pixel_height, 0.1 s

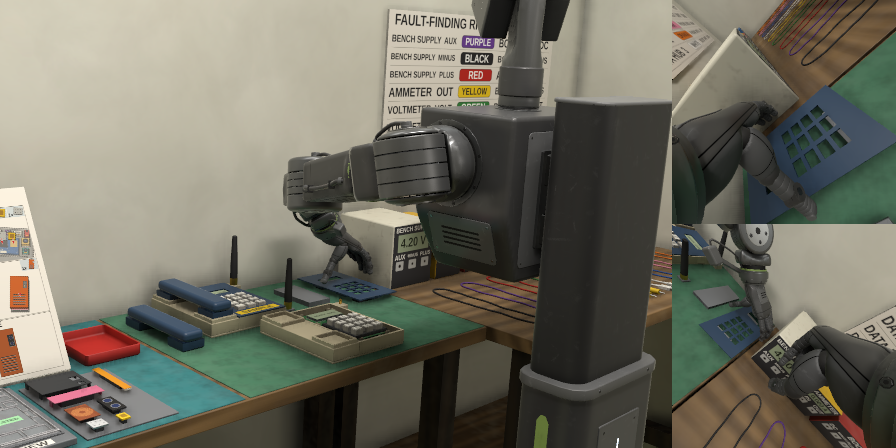R 221 360 1795, -1 100 0, -81 -1 59, 12, tips 13 22 105, 13 57 106, 6 36 62, -8 34 56, -18 33 50. L 47 501 1808, 0 100 1, -72 1 -69, 81, tips 12 25 95, 18 -103 95, 3 -105 96, -11 -105 93, -24 -101 75. Base. Camera 526, 1 21 98, 100 -5 0

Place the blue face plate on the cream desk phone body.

R433217166500500500499t500500500i500499500m500500500r500500500l500500500 L345280021t500500499i500500500m500500500r500500500l500500500 B500500500
